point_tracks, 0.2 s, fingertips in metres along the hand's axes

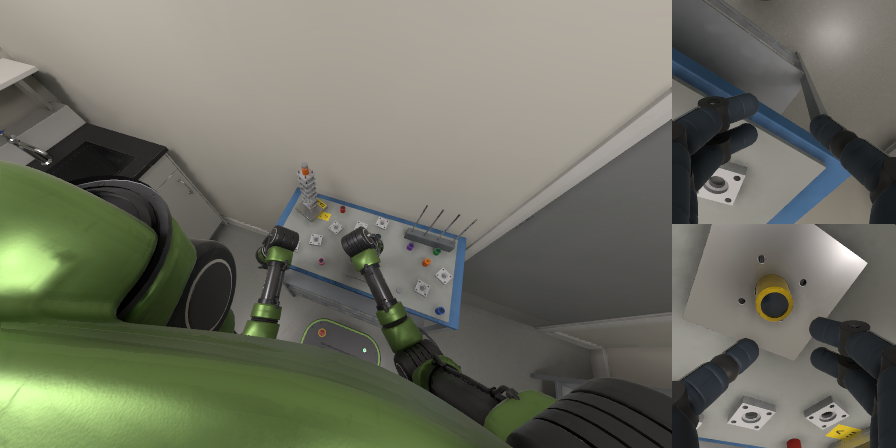R 102 128 879, -13 39 91, -96 18 -21, 35, tips 0 -26 145, 12 25 147, -12 26 147. L -231 168 883, 0 49 87, -99 15 -8, 35, tips 0 27 145, 12 -25 147, -12 -25 147. Base. Camera 910, 0 -49 -87
0: (369.3, 246.8, 0.770)
1: (367.5, 254.3, 0.885)
2: (354.5, 257.2, 0.873)
3 thumb: (0.000, -0.026, 0.145)
4 index: (0.012, 0.025, 0.147)
5 middle: (-0.012, 0.026, 0.147)
10: (268.3, 254.4, 0.778)
11: (269.2, 266.8, 0.881)
12: (283.3, 264.5, 0.885)
13 thumb: (0.000, 0.027, 0.145)
14 index: (0.012, -0.025, 0.147)
15 middle: (-0.012, -0.025, 0.147)
base: (0.000, 0.000, 0.000)

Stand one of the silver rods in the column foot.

0: (370.6, 244.9, 0.782)
1: (363.3, 247.0, 0.903)
2: (350.7, 247.2, 0.886)
3 thumb: (0.000, -0.027, 0.145)
4 index: (0.012, 0.026, 0.147)
10: (268.3, 254.4, 0.778)
11: (269.2, 266.8, 0.881)
12: (283.4, 264.5, 0.885)
